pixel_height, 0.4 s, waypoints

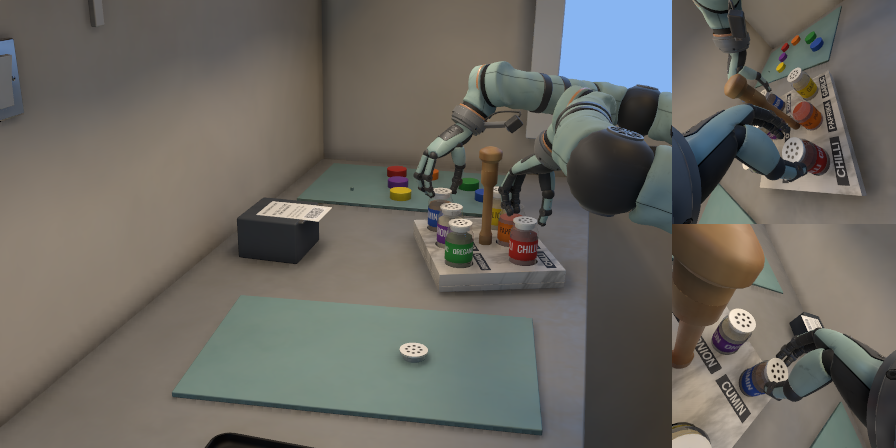R 184 425 1326, -1 100 0, -94 -2 -34, 33, tips 13 16 105, 20 62 105, 5 62 105. L 300 418 1176, 0 100 1, 57 1 -82, 47, tips 13 -10 104, 20 -69 105, 6 -69 106. Base. Camera 530, 0 35 94, 100 1 0

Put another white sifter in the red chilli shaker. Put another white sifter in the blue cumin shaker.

R441189105500500500515t500493500i500507501m500507500 L532165193500500500499t500500500i500500500m500500500 B500500500
